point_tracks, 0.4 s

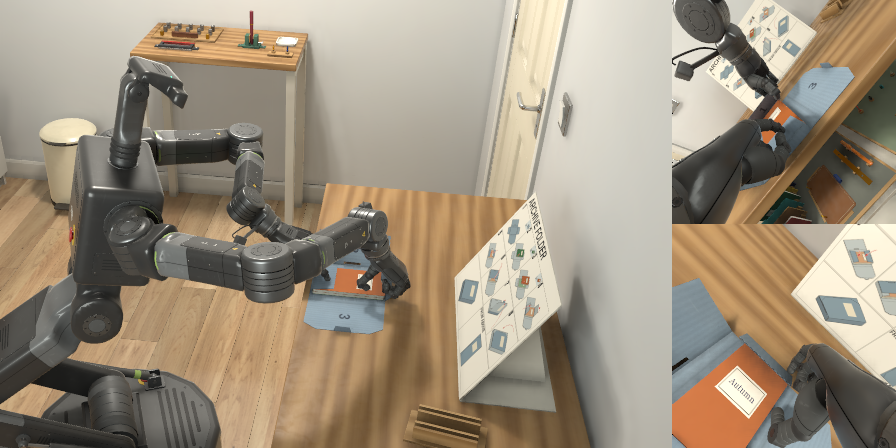R 101 162 1786, -32 76 56, 94 21 26, 34, tips 15 13 110, 15 80 110, 6 44 75, -10 40 66, -22 39 60. L -75 120 1855, 23 78 58, -92 -1 38, 0, tips 33 -78 95, 29 -110 121, 5 -40 64, -10 -38 59, -22 -38 55. Base. Camera 1098, 5 -85 -53
0: (396.9, 254.2, 1.719)
1: (367.4, 289.9, 1.779)
2: (388.7, 294.1, 1.793)
3: (0.015, 0.013, 0.110)
4: (0.015, 0.080, 0.110)
5: (0.006, 0.044, 0.075)
6: (-0.010, 0.040, 0.066)
7: (-0.022, 0.039, 0.060)
10: (291.0, 234.2, 1.785)
11: (300.4, 271.9, 1.859)
12: (307.9, 272.2, 1.851)
13: (0.033, -0.078, 0.095)
14: (0.029, -0.110, 0.121)
15: (0.005, -0.040, 0.064)
16: (-0.010, -0.038, 0.059)
17: (-0.022, -0.038, 0.055)
base: (0.000, 0.000, 0.000)

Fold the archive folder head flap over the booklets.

0: (396.4, 254.9, 1.721)
1: (367.2, 290.6, 1.781)
2: (387.4, 294.7, 1.794)
4: (0.016, 0.074, 0.110)
5: (0.006, 0.043, 0.074)
7: (-0.021, 0.039, 0.060)
10: (292.3, 236.6, 1.787)
11: (300.4, 273.8, 1.863)
12: (307.8, 274.3, 1.856)
14: (0.030, -0.105, 0.123)
16: (-0.010, -0.037, 0.060)
17: (-0.022, -0.037, 0.055)
